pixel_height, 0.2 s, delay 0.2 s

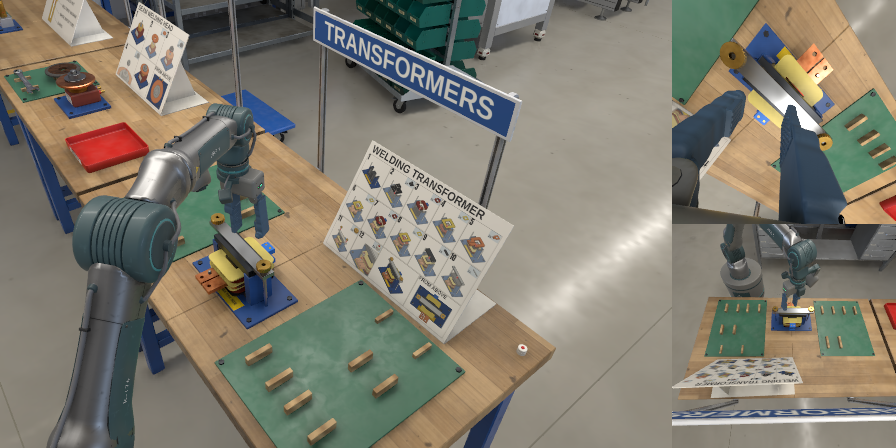R -183 752 903, 0 100 -1, -92 0 38, 48. Base. Camera 929, 3 63 77, 100 -4 0

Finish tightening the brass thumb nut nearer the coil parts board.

R230219175500428500500 B500500500
